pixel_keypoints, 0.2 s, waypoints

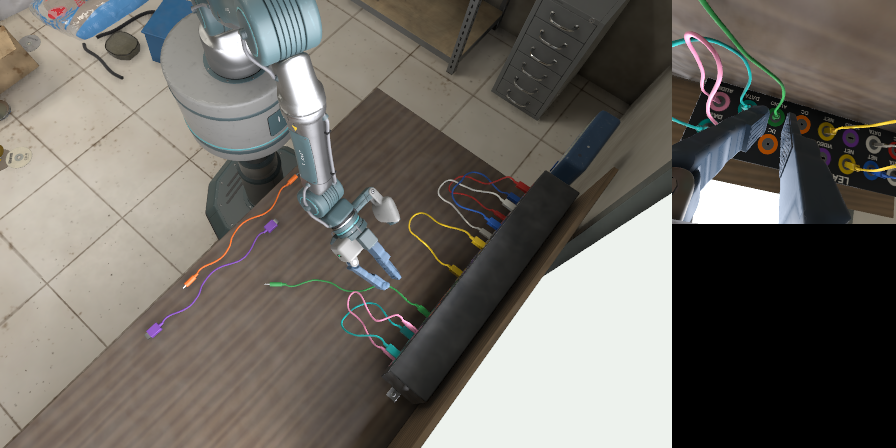R 126 117 1034, 64 72 26, 66 -69 30, 20. Base. Camera 1067, 1 -38 -92

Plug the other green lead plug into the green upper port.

R505500501534566502543549500 B500501500
